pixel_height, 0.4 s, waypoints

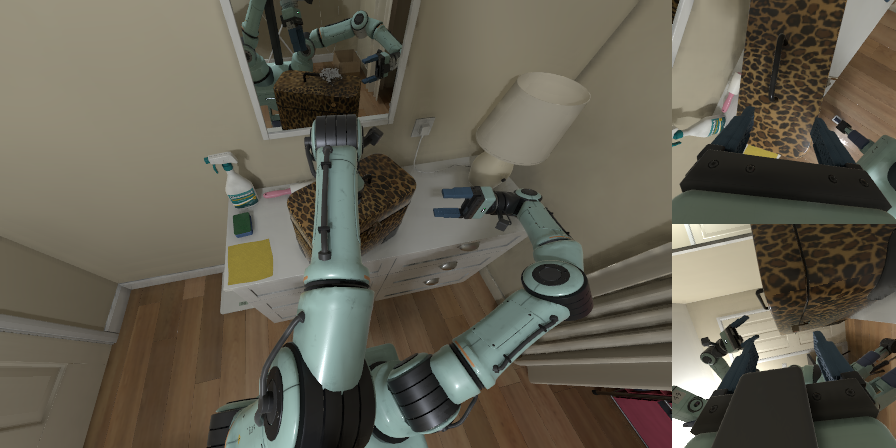R 313 533 415, -99 9 5, 9 100 0, 80. L 14 410 361, 6 91 40, 54 31 -78, 80. Camera 788, 0 84 54, 100 0 0

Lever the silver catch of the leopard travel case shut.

done
